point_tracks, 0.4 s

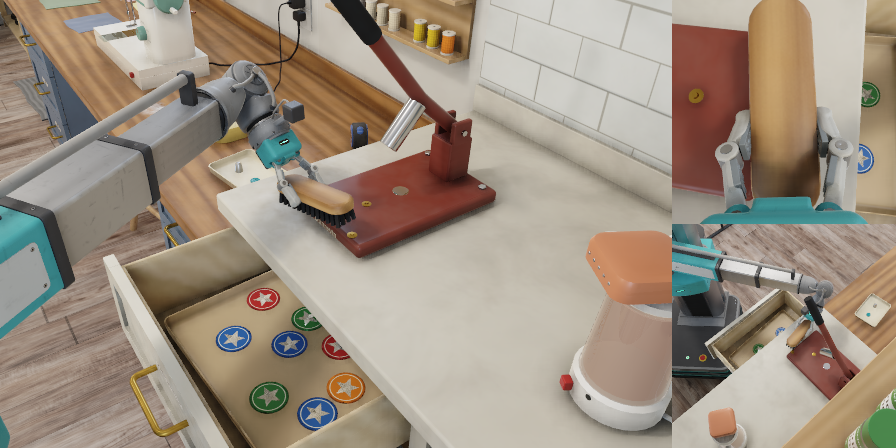R -44 -48 968, 54 84 -8, -72 41 -57, 41. Camera 1497, 0 -81 -58
0: (265.5, 127.8, 0.977)
1: (321.1, 184.7, 0.985)
2: (291.7, 199.8, 0.950)

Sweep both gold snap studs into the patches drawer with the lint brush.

0: (304.8, 113.7, 1.017)
1: (356.7, 168.8, 1.026)
2: (335.0, 180.9, 0.996)
